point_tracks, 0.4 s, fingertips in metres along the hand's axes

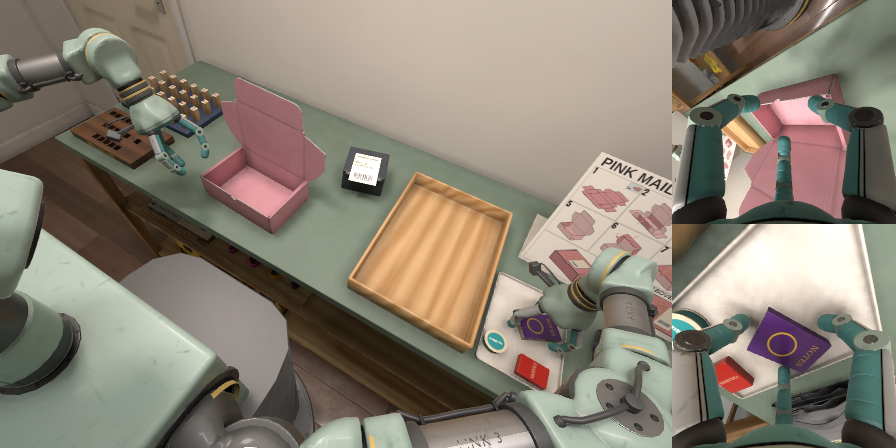R 448 225 696, -7 59 80, 100 8 3, 86, tips 0 -51 147, 44 25 147, -44 26 147. L -347 -147 726, 37 74 57, -78 -9 62, 62, tips 0 39 146, 34 -19 146, -34 -19 146. Base. Camera 680, 7 -59 -80
0: (571.3, 302.7, 0.600)
1: (511.7, 321.8, 0.694)
2: (557.8, 325.1, 0.697)
3 thumb: (0.000, -0.051, 0.147)
4 index: (0.044, 0.025, 0.147)
5 middle: (-0.044, 0.026, 0.147)
10: (150.6, 112.1, 0.657)
11: (178.7, 160.9, 0.751)
12: (195.5, 159.7, 0.700)
13 thumb: (0.000, 0.039, 0.146)
14 index: (0.034, -0.019, 0.146)
15 middle: (-0.034, -0.019, 0.146)
base: (0.000, 0.000, 0.000)

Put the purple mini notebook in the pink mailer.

0: (571.4, 302.9, 0.600)
1: (514.0, 322.2, 0.694)
2: (555.8, 325.2, 0.697)
3 thumb: (0.000, -0.046, 0.147)
4 index: (0.040, 0.022, 0.147)
5 middle: (-0.040, 0.023, 0.147)
10: (150.5, 112.2, 0.657)
11: (178.6, 160.9, 0.751)
12: (195.5, 159.7, 0.700)
13 thumb: (0.000, 0.039, 0.147)
15 middle: (-0.034, -0.019, 0.147)
